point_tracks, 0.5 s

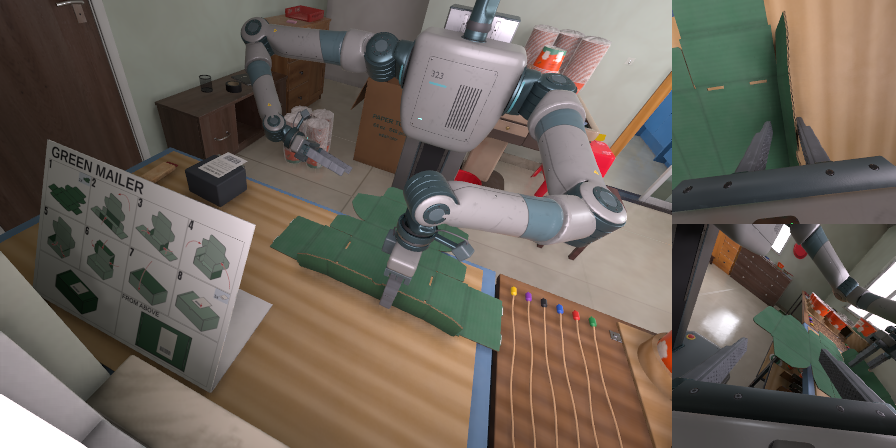R 25 -168 965, 85 53 -6, -20 20 -96, 128. L 116 148 667, -13 73 67, -42 58 -70, 42. Base. Camera 585, 13 -73 -67
0: (310.7, 149.1, 0.972)
1: (346.9, 168.2, 1.036)
2: (338.7, 169.8, 0.894)
10: (404.3, 255.0, 0.587)
11: (384.5, 302.7, 0.646)
12: (393.0, 281.5, 0.689)
base: (0.000, 0.000, 0.000)

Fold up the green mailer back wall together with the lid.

0: (315.6, 164.5, 1.020)
1: (349.8, 181.9, 1.084)
2: (342.5, 185.7, 0.942)
10: (427.5, 256.8, 0.600)
11: (390.7, 304.6, 0.649)
12: (404.8, 268.2, 0.724)
